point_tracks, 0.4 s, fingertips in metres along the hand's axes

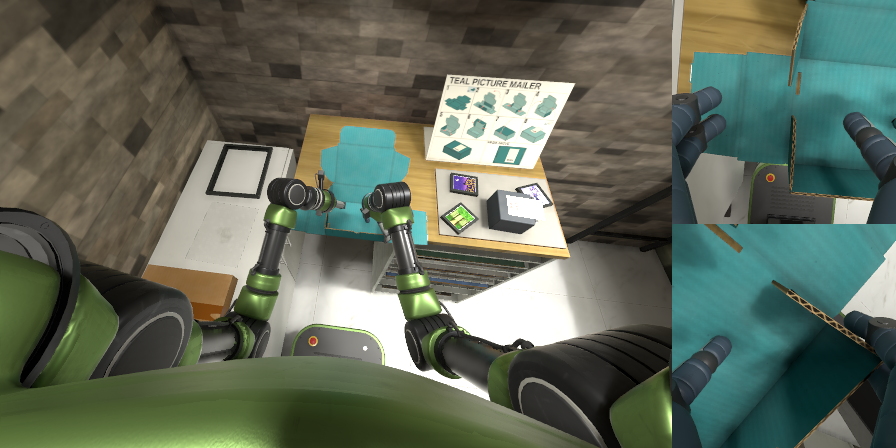R 140 15 876, 18 56 81, 59 59 -54, 87, tips 0 -51 145, 12 54 147, -12 53 146. L -41 -64 840, 2 1 100, 99 12 -3, 94, tips 0 57 146, 12 -55 146, -12 -54 147. Base. Camera 815, 0 -46 -89
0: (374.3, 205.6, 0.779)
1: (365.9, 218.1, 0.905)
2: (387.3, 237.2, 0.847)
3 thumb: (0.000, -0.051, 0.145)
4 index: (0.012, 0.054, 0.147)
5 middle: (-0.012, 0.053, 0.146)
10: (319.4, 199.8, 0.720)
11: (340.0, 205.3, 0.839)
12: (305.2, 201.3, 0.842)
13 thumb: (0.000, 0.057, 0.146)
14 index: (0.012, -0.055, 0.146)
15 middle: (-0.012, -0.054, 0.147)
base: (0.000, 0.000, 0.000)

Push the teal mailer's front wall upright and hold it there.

0: (373.8, 206.8, 0.787)
1: (365.8, 219.3, 0.914)
2: (387.7, 238.8, 0.851)
3 thumb: (0.000, -0.060, 0.145)
4 index: (0.012, 0.052, 0.147)
5 middle: (-0.012, 0.048, 0.147)
10: (293.0, 217.6, 0.708)
11: (310.3, 214.9, 0.832)
12: (280.0, 212.3, 0.821)
13 thumb: (0.000, 0.046, 0.146)
14 index: (0.012, -0.046, 0.147)
15 middle: (-0.012, -0.045, 0.147)
